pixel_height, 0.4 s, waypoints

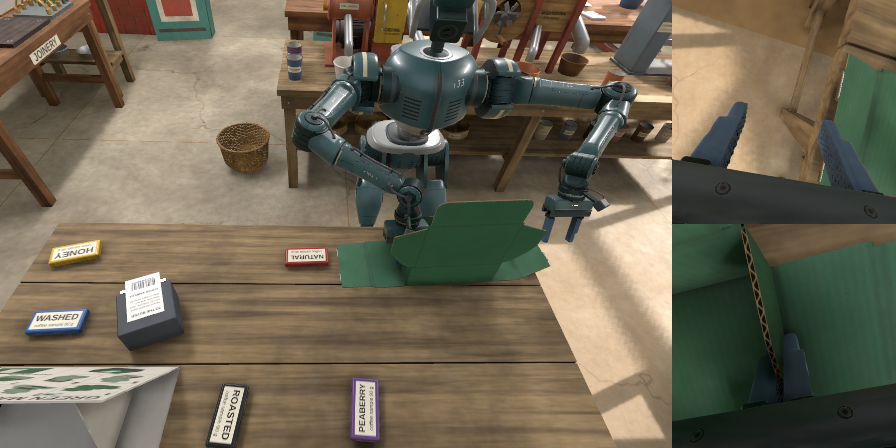R 221 809 618, 3 95 -30, -100 0 -9, 2. L 660 755 675, 1 93 -38, -100 -2 -8, 64. Base. Camera 828, 3 73 68, 100 -5 0

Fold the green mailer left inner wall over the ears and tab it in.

R400264003499499500498 L544245040501500499500 B500500500
